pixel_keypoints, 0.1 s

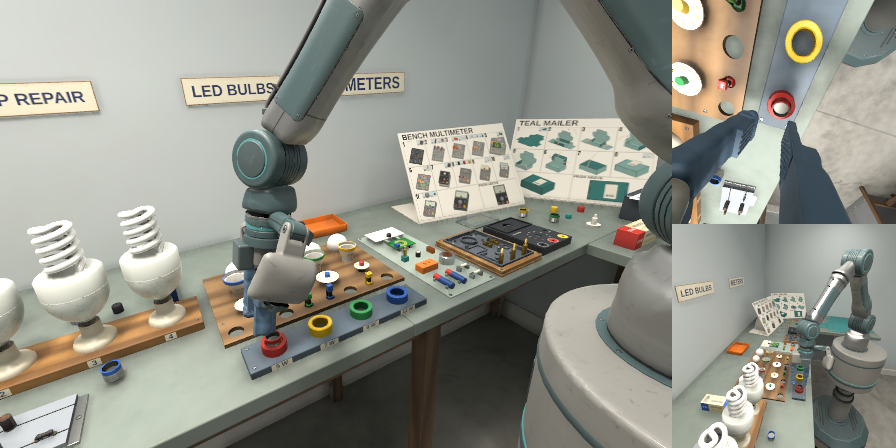R -110 153 495, -10 96 24, 52 26 -82, 33. Base. Camera 385, -6 -93 -37

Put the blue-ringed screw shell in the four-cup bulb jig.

R410533477406631488420657495
